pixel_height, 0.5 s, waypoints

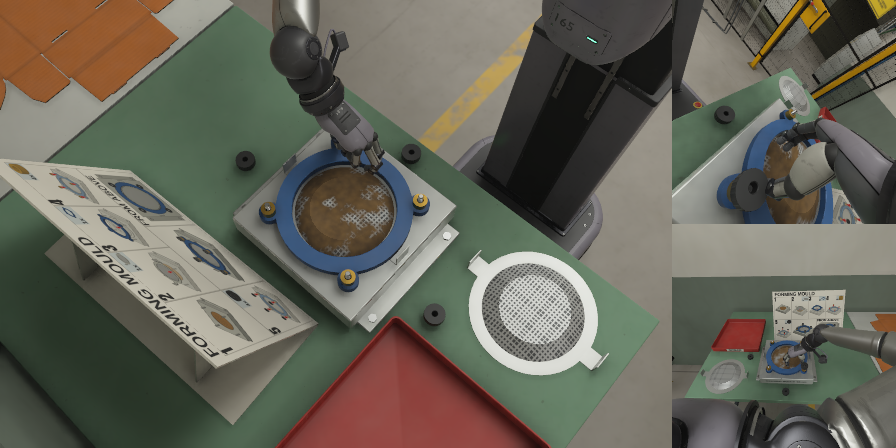R 4 895 502, 0 100 0, 74 0 -67, 45, tips 7 10 104, 20 68 106, 5 68 105, -9 34 55. Base. Camera 991, -3 92 39, 100 3 0

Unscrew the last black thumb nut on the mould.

R354130095500500500499t509500501i500500500m500500500r500500500 B500500500
